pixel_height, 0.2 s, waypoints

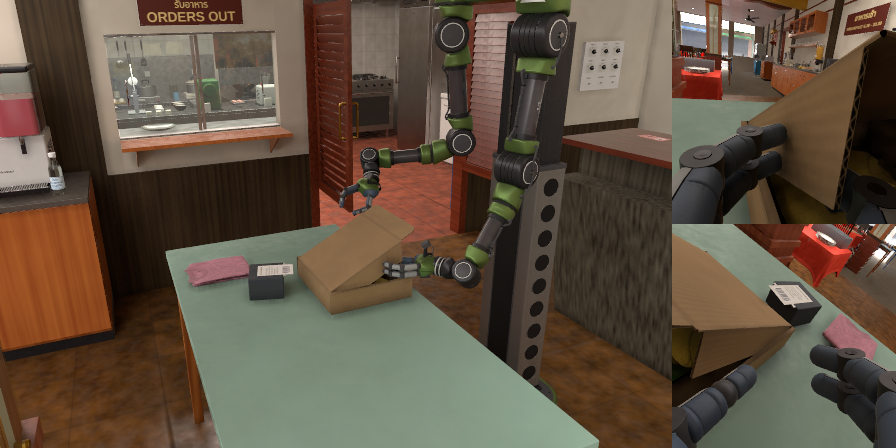R 35 605 1838, -62 43 -66, -77 -49 41, 39, tips 0 -29 145, 12 27 147, -12 27 146. L 143 685 1496, -100 -1 -6, -6 -3 100, 0, tips 0 10 145, 12 -6 147, -12 -7 146. Base. Camera 805, -1 34 94, 100 2 0

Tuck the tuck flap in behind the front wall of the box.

R349201224521494502501t500500500i500500500m500500500 L387265120500500500500t500491496i500506498m500508497 B500500500
